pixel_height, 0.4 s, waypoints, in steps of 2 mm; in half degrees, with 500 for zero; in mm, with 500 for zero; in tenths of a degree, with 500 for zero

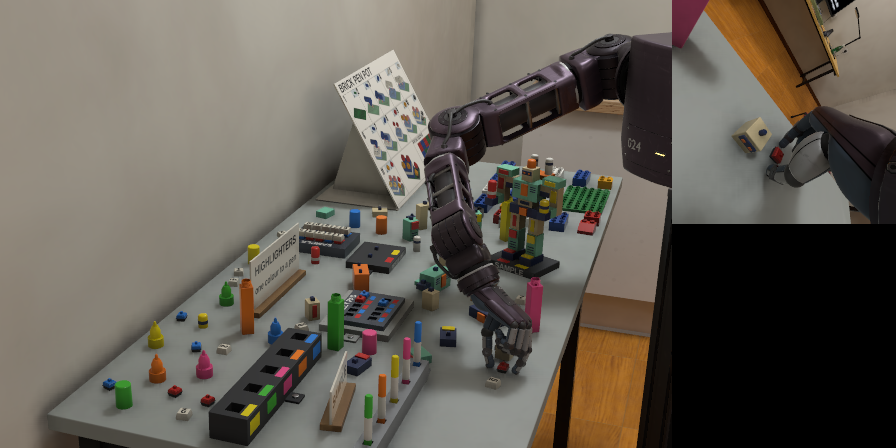R 257 726 1370, -13 96 -27, 90 0 -44, 15, tips 12 20 104, 13 59 106, 5 36 63, -8 34 56, -18 33 50. Base. Camera 1519, 0 35 94, 100 -1 0

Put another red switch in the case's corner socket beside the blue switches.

R502363396500500500490t500507500i500491500m500500499r500500499l500500499 B500500500
